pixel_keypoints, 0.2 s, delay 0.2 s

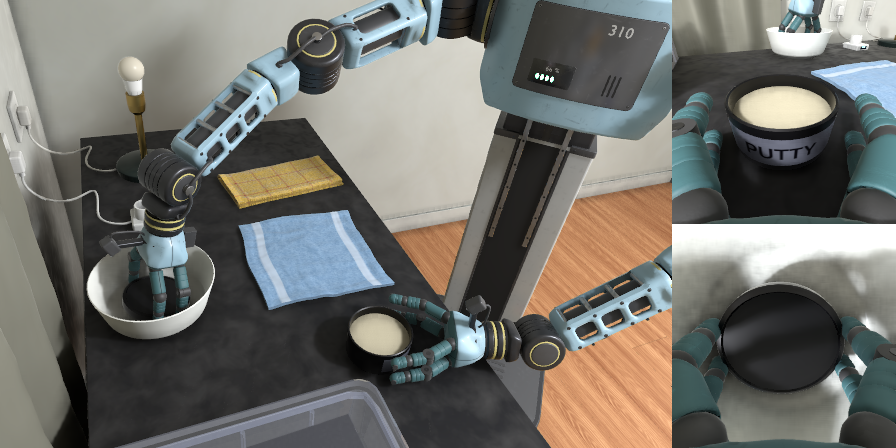R -300 117 855, -26 84 48, -59 -53 61, 93, tips 18 -57 131, 19 52 131, -19 53 131, -19 -58 131. L 98 181 823, -100 -2 5, 5 -60 80, 112, tips 19 66 131, 19 -66 131, -19 -66 131, -19 66 131. Camera 665, 9 -79 -60

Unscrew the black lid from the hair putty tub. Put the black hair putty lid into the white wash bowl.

R327506493334631490307564496t500497500i500505500m500505500r500497500 L680663483599614485609710482t500500500i500500499m500500500r500500500
